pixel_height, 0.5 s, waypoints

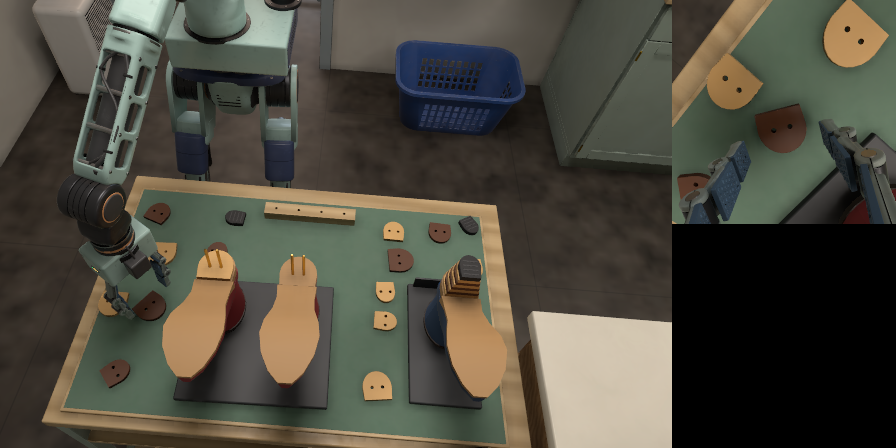R -315 860 441, 0 100 0, 60 0 80, 73. Base. Camera 932, 4 82 58, 100 -5 0

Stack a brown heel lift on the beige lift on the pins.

R146301034500501500500 B500500500
